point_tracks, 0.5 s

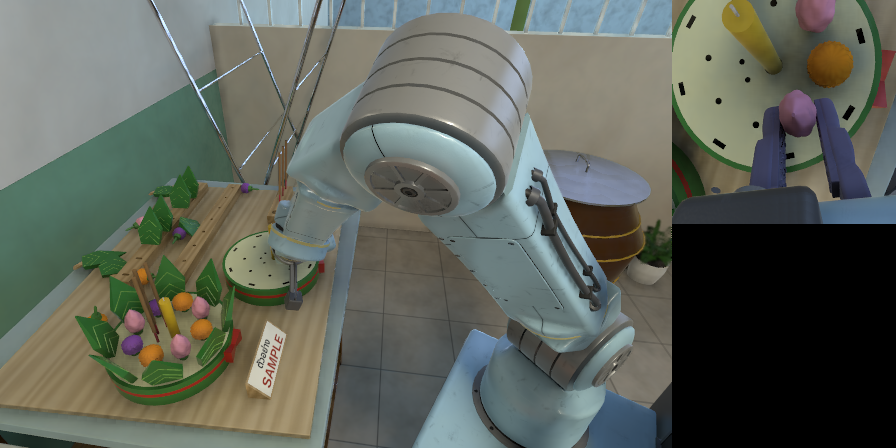R -97 59 719, -26 26 93, 92 -21 32, 20. Base. Camera 547, 1 -83 -56
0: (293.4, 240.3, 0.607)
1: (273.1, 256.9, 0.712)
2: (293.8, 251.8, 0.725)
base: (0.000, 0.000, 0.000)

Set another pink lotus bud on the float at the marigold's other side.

0: (293.5, 244.0, 0.612)
1: (274.4, 259.7, 0.718)
2: (292.8, 255.1, 0.729)
